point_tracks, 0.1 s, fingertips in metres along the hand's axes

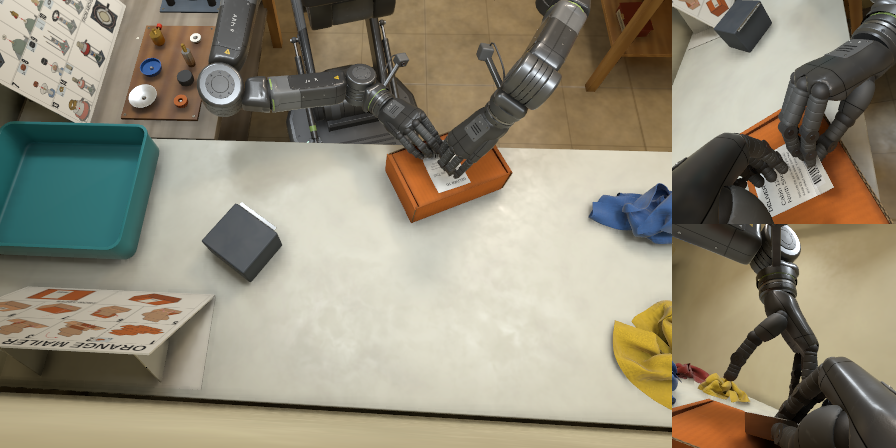R 218 -171 975, 71 64 30, 16 26 -95, 0, tips 14 46 123, 17 55 125, 4 56 124, -12 51 120, -27 53 109. L 268 -155 940, 24 20 95, 86 -50 -11, 70, tips 15 -5 125, 21 -89 125, 4 -89 126, -12 -90 121, -27 -92 108. Base. Camera 1709, -4 -38 -93
0: (399.2, 103.8, 0.939)
1: (434.5, 143.4, 0.984)
2: (437.9, 144.3, 0.965)
3 thumb: (0.014, 0.046, 0.123)
4 index: (0.017, 0.055, 0.125)
5 middle: (0.004, 0.056, 0.124)
6 ring: (-0.012, 0.051, 0.120)
7 little: (-0.027, 0.053, 0.109)
10: (465.9, 125.4, 0.826)
11: (483.0, 137.4, 0.935)
12: (444.7, 159.8, 0.945)
13 thumb: (0.015, -0.005, 0.125)
14 index: (0.021, -0.089, 0.125)
15 middle: (0.004, -0.089, 0.126)
16 ring: (-0.012, -0.090, 0.121)
17 little: (-0.027, -0.092, 0.108)
base: (0.000, 0.000, 0.000)

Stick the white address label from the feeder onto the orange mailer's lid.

0: (399.2, 103.9, 0.939)
1: (434.5, 143.4, 0.984)
2: (437.9, 144.3, 0.965)
3 thumb: (0.022, 0.066, 0.113)
4 index: (0.020, 0.036, 0.117)
5 middle: (0.004, 0.051, 0.121)
10: (466.0, 125.4, 0.825)
11: (483.0, 137.4, 0.935)
12: (444.8, 159.7, 0.945)
16 ring: (-0.012, -0.089, 0.121)
17 little: (-0.027, -0.092, 0.109)
